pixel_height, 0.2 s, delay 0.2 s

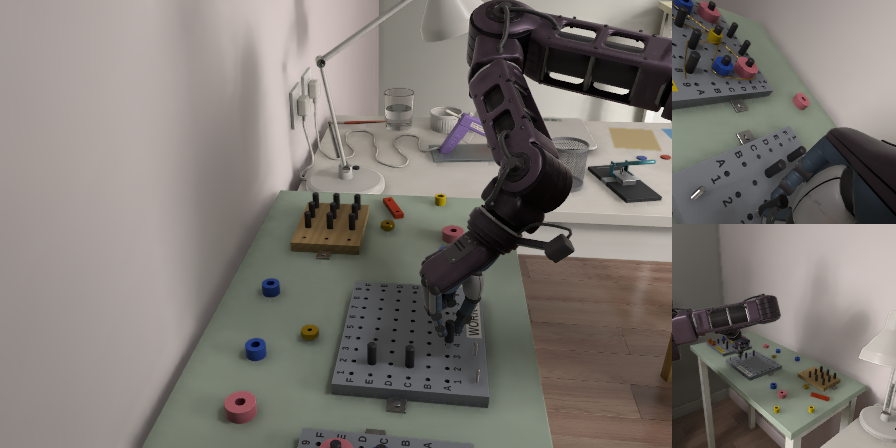R 123 476 632, 0 100 0, -97 0 -23, 1, tips 12 29 105, 13 47 106, 5 38 53, -8 35 47, -18 34 43. Base. Camera 538, -1 47 88, 100 3 0

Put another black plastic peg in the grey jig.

R448332052500500500499t503513496i502487495m500499500r500500500l500500500 B500500500
